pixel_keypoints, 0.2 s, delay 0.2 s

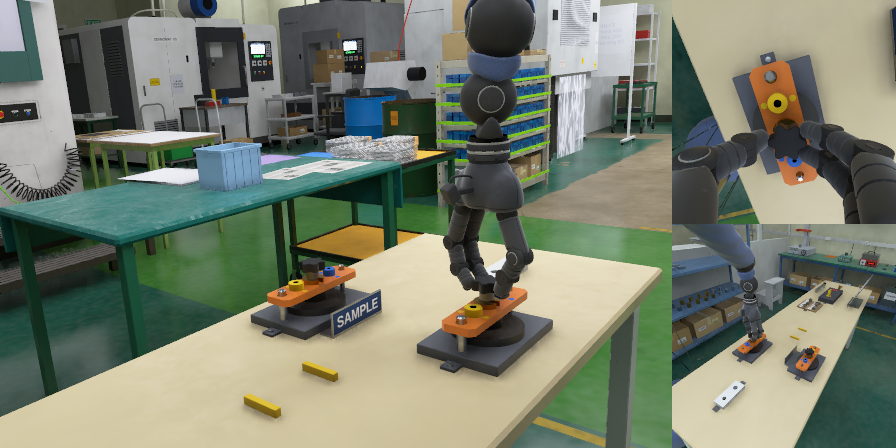R 225 81 909, 6 97 24, -50 -18 85, 33, tips 0 -28 176, 15 27 177, -15 28 177. Base. Camera 417, -6 -97 -25

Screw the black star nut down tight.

R648462499647586505649575494t500521491i500484495m500483495
